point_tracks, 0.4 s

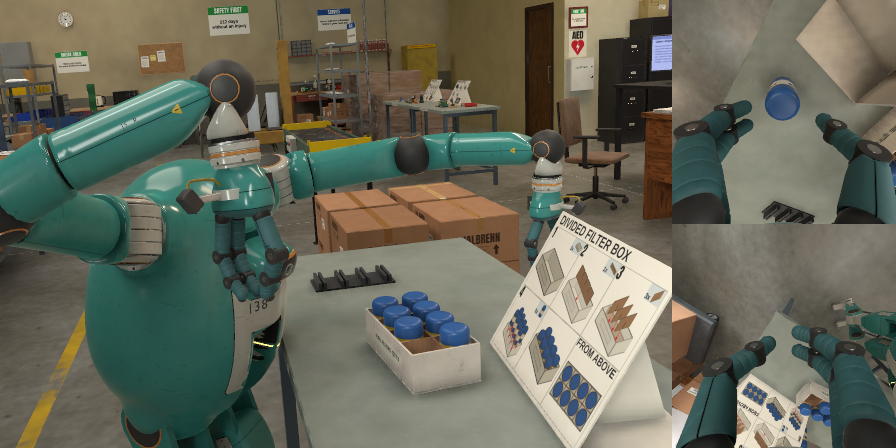R -95 75 833, 15 98 12, -71 2 71, 17, tips 0 -18 145, 12 16 146, -12 16 146. L 443 73 1454, 6 97 22, -74 20 -65, 70, tips 0 44 145, 12 -43 147, -12 -43 147. Base. Camera 576, -7 -97 -23
0: (240.0, 187.1, 0.818)
1: (265.8, 286.2, 0.820)
2: (246.7, 284.7, 0.846)
3: (0.000, -0.018, 0.145)
4: (0.012, 0.016, 0.146)
5: (-0.012, 0.016, 0.146)
10: (545.8, 201.7, 1.427)
11: (533.8, 262.6, 1.425)
12: (556.9, 252.7, 1.483)
13: (0.000, 0.044, 0.145)
14: (0.012, -0.043, 0.147)
15: (-0.012, -0.043, 0.147)
base: (0.000, 0.000, 0.000)

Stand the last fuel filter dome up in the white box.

0: (239.7, 187.4, 0.818)
1: (265.9, 286.5, 0.819)
2: (246.4, 285.0, 0.846)
4: (0.012, 0.017, 0.146)
10: (545.7, 207.5, 1.430)
11: (533.8, 268.3, 1.427)
12: (556.9, 258.2, 1.486)
13: (0.000, 0.045, 0.145)
